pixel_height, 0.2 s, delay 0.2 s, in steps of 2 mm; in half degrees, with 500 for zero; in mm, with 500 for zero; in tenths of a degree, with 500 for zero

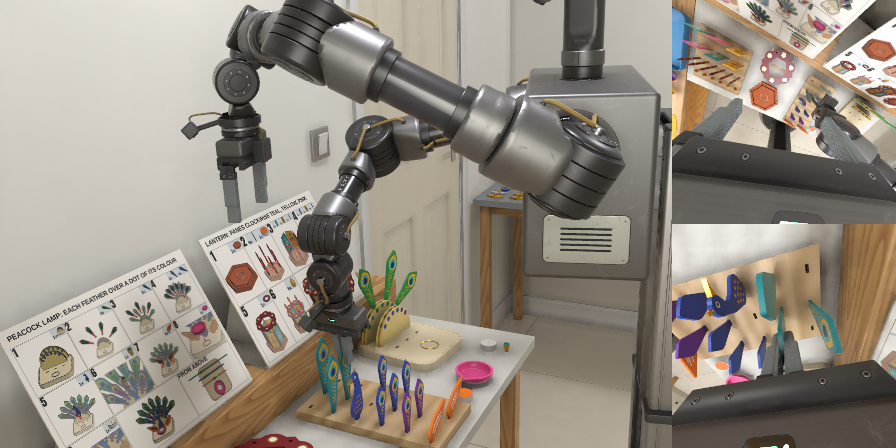R -26 710 1372, 8 99 15, -86 0 51, 4. L -169 326 1201, 0 100 0, 27 0 96, 110. Base. Camera 1571, -2 29 96, 100 6 0

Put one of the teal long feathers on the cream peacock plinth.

R349329454492501506496 L248204622 B500500500
